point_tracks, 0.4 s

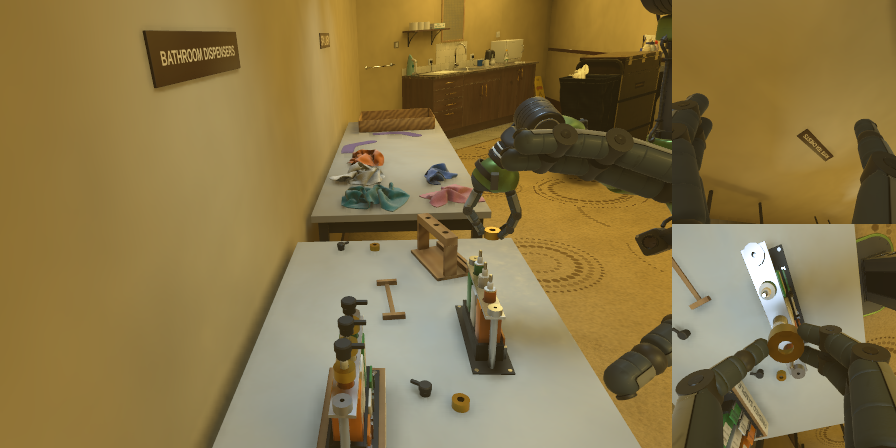R 327 11 979, 7 92 39, 94 7 -33, 24, tips 0 -21 144, 12 20 147, -12 20 146. L 147 17 286, -97 21 -12, 24 91 -35, 126, tips 0 75 145, 12 -74 147, -12 -74 147. Base. Camera 653, -7 -93 -37
0: (494.3, 173.1, 0.932)
1: (479.9, 227.3, 0.986)
2: (501.7, 228.7, 0.971)
3: (0.000, -0.021, 0.144)
4: (0.012, 0.020, 0.147)
5: (-0.012, 0.020, 0.146)
10: (743.6, 210.9, 0.301)
11: (629.4, 371.8, 0.261)
12: (529.3, 149.6, 0.312)
13: (0.000, 0.075, 0.145)
14: (0.012, -0.074, 0.147)
15: (-0.012, -0.074, 0.147)
base: (0.000, 0.000, 0.000)

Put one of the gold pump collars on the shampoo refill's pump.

0: (494.4, 200.2, 0.876)
1: (483.1, 257.4, 0.923)
2: (498.2, 257.2, 0.919)
3: (0.000, -0.009, 0.141)
4: (0.012, 0.010, 0.144)
5: (-0.012, 0.011, 0.144)
10: (744.7, 211.0, 0.300)
11: (630.5, 372.5, 0.260)
12: (529.8, 149.9, 0.311)
